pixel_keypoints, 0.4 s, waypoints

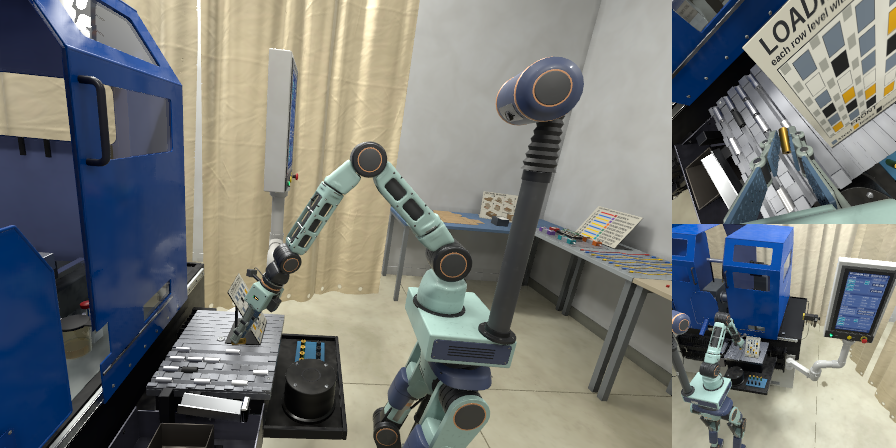R -286 328 986, -53 83 19, 31 -2 95, 16. Base. Camera 1514, 9 -96 -26

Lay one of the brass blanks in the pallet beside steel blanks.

R402624491377667502380663486 B500500500
